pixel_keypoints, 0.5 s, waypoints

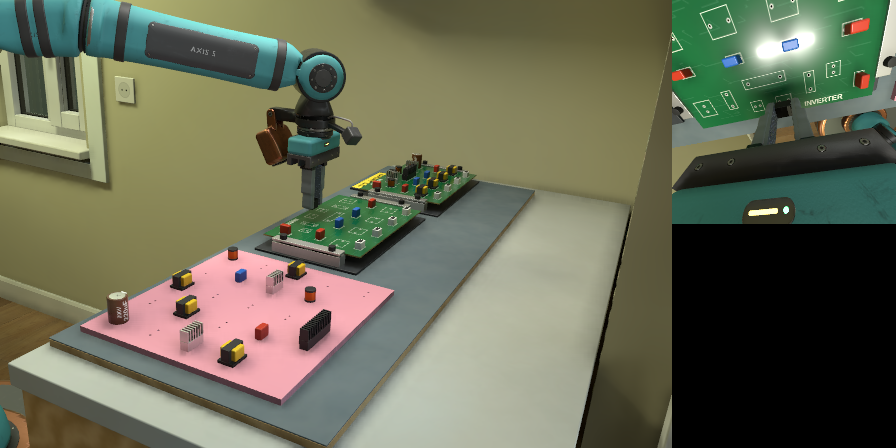R -43 -44 1142, -5 94 33, -46 27 -84, 21. Camera 409, 5 -94 -33

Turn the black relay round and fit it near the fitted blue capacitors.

R477376503478469495472473510
